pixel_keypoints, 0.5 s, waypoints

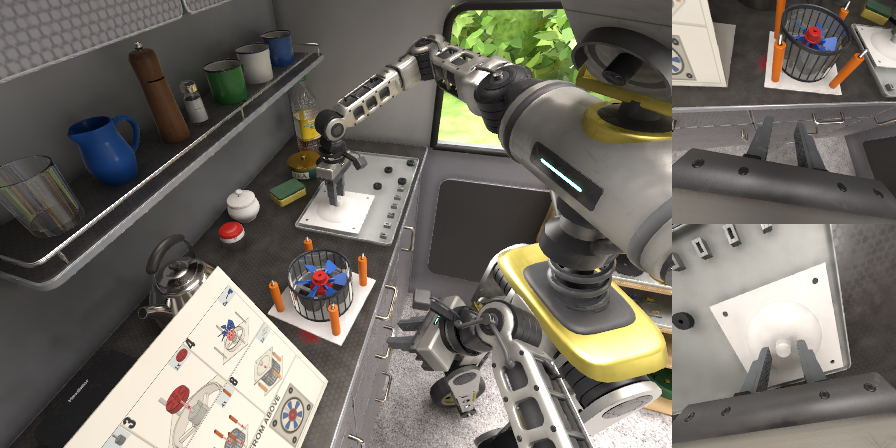R 3 -77 951, 8 75 66, -43 62 -66, 36. L 114 196 614, -52 29 80, 58 -57 58, 30. Base. Camera 1491, -8 -75 -66

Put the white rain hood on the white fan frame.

R497407509504454508496471508 L616658500 B500500500
